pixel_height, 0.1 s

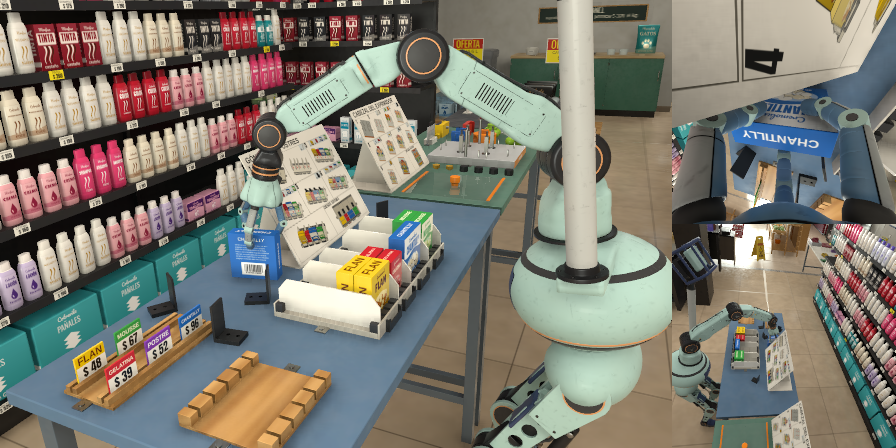R -198 473 1198, -21 98 5, 70 18 -69, 47, tips 0 -31 146, 27 14 146, -28 16 147. Base. Camera 565, -1 35 94, 100 3 0

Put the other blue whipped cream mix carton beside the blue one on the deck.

R256237092500500500483t500506498i493498497m511493496 B500500500
